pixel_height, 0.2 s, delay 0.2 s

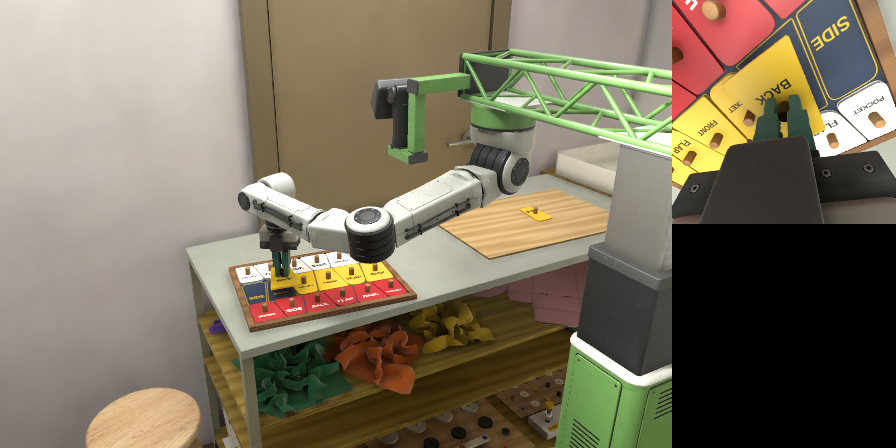R -159 702 1339, 0 100 0, -99 0 15, 12. Base. Camera 762, -1 39 92, 100 3 0

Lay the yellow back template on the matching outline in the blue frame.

R278274051499496500488 B500500500
